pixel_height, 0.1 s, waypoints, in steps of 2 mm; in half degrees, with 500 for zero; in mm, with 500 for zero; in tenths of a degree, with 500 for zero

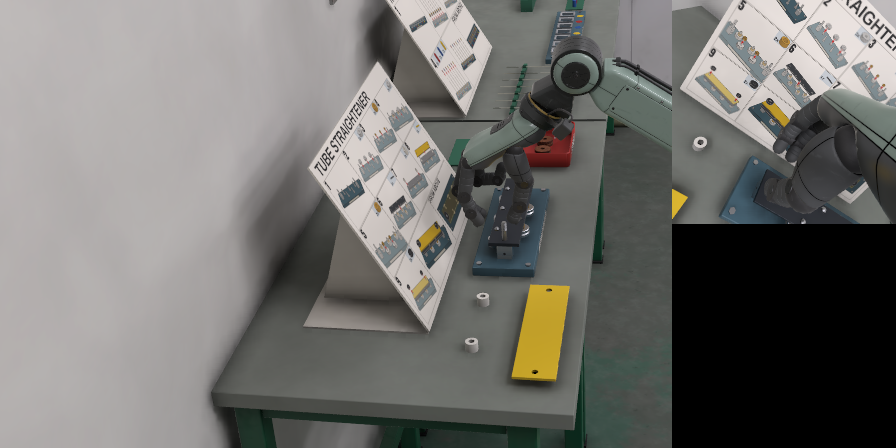R 157 798 1531, 0 100 0, -97 0 26, 32, tips 20 30 149, 31 81 150, 8 81 150, -13 48 80. Base. Camera 1749, -5 46 89, 99 11 0

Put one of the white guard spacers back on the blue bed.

R489232469500499500491t501505499i500498499m500498499r500500498 B500500500
